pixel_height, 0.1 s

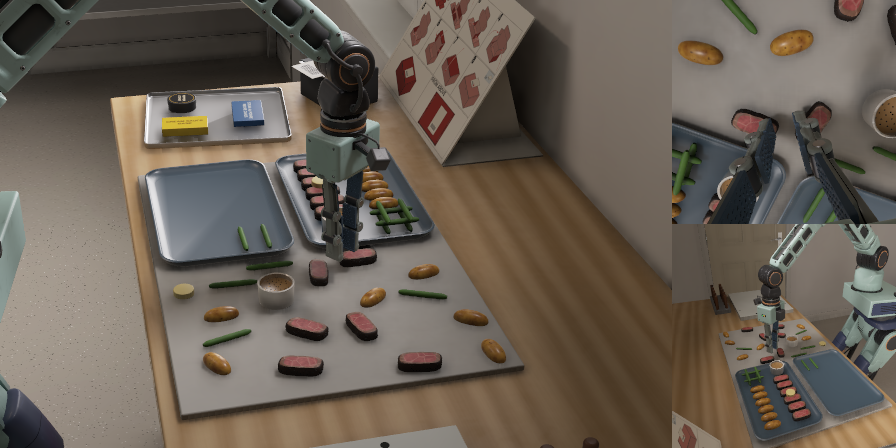R 13 831 1408, 0 100 0, -63 0 -78, 24. Base. Camera 894, 0 50 87, 100 0 0

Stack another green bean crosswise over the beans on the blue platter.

R369248063500481500500 B500500500
